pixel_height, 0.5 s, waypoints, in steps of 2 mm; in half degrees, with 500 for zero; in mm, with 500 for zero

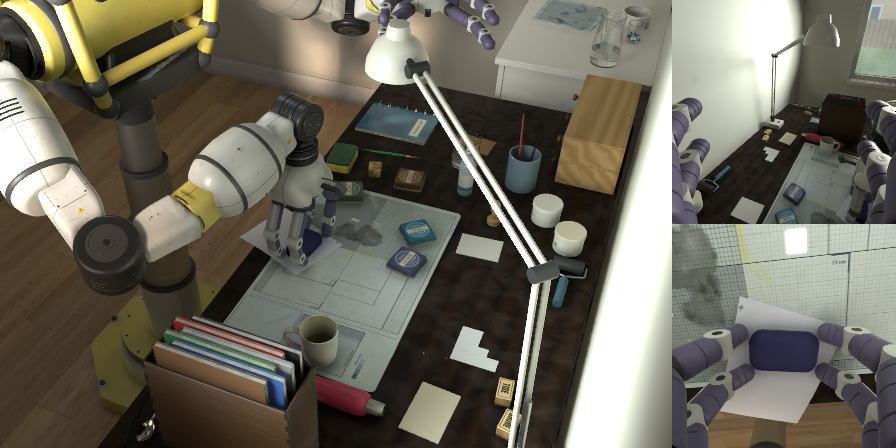R -91 1178 1356, 0 100 0, -48 0 -88, 86, tips 30 -57 234, 29 55 234, -29 56 235, -29 -54 234. L 210 743 1547, 0 7 -100, -100 -3 0, 202, tips 29 117 235, 29 -117 234, -29 -117 234, -29 117 234. Camera 1953, -1 64 77, 100 1 0

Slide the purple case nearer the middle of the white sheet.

R303242383500500500499t500501500i500500500m500500500r500499500 L436029605
